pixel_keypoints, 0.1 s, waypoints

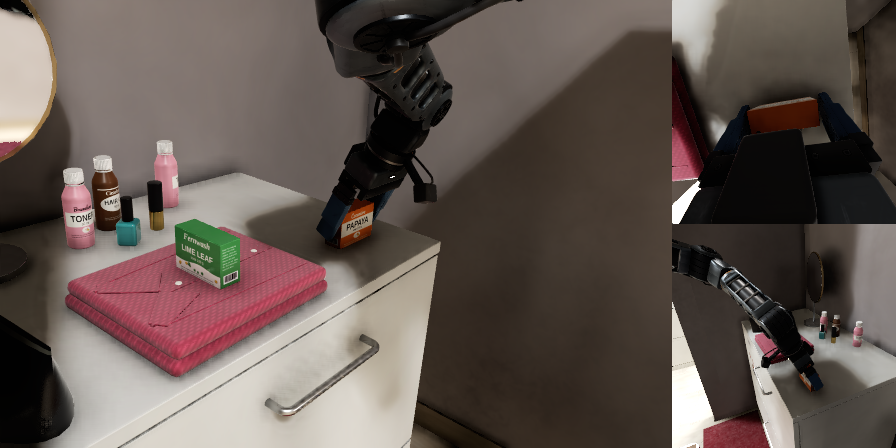R 20 -6 863, -39 72 58, 63 -25 74, 94. Camera 1139, 6 -92 -38

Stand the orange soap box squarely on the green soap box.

R546401500492504508529481492
